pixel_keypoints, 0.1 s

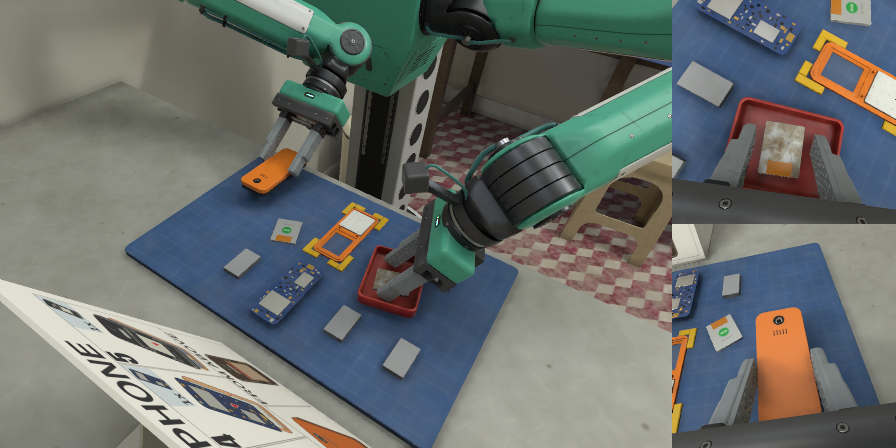R -86 -99 711, -48 87 -12, -83 -41 38, 47. L 73 65 584, -56 51 65, 25 -65 72, 49. Camera 468, 6 -73 -68

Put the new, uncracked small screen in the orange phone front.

R482309500459414503430394497 L624504500559543503551606497
